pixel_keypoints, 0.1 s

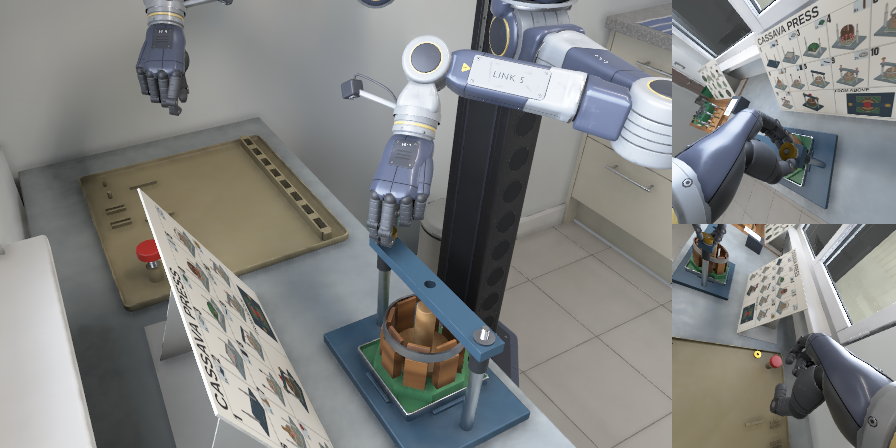R -271 -199 1043, 0 81 59, 2 59 -81, 20, tips 16 23 106, 17 71 108, 6 43 74, -10 41 66, -21 39 60. L 74 9 864, 0 81 59, 34 -55 76, 20, tips 15 -28 124, 24 -63 126, 6 -63 125, -10 -41 57, -22 -41 51. Base. Camera 725, -1 -81 -59

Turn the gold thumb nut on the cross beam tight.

R333227500347320502343337498t500500500i500500500m500500500r500500500l499500500 L553399500553500493546514507t504475492i498513496m500511496r500499499l500500499 B500500500
